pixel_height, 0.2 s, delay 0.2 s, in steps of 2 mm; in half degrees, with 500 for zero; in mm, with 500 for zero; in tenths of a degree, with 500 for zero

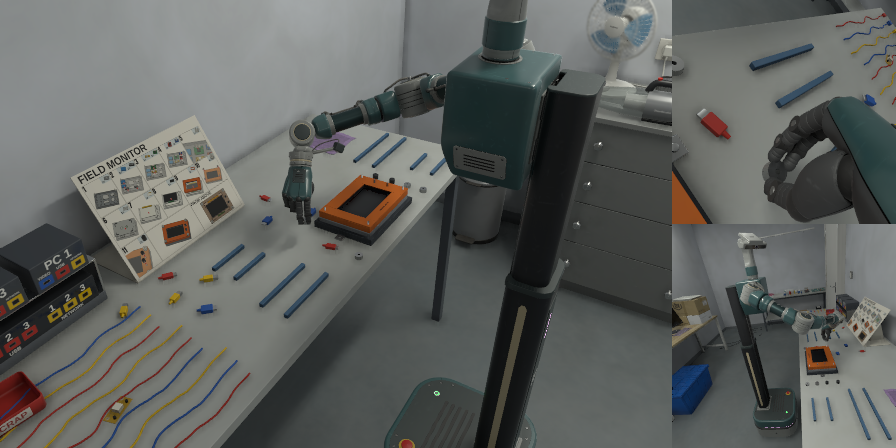R -96 843 1264, 1 100 0, -10 0 -99, 12, tips 16 34 124, 24 61 125, 6 61 125, -10 43 56, -22 42 51. Base. Camera 1715, -1 57 82, 100 2 0

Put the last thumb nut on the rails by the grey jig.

R305230414500578501488t502516495i498492498m499493497r500500500l501499500 B500500500
